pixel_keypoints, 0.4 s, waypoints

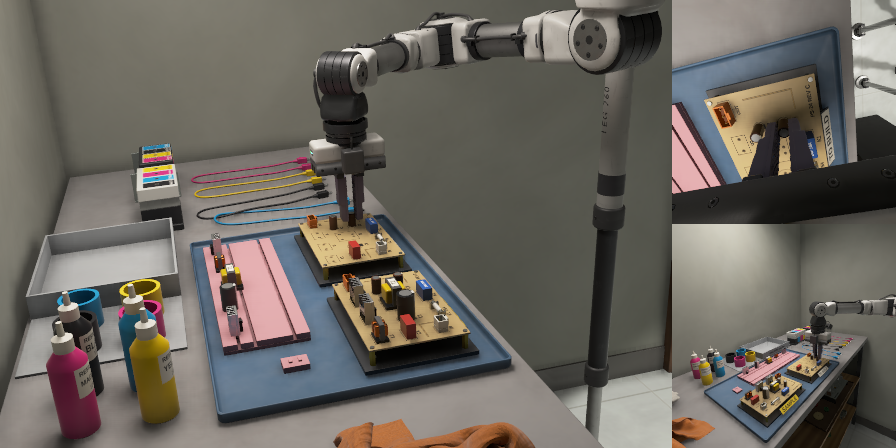R 25 -19 1261, 7 93 36, 97 -15 19, 12. Base. Camera 490, -7 -93 -36

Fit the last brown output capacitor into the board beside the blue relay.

R509374500500485499528479501 B500500500
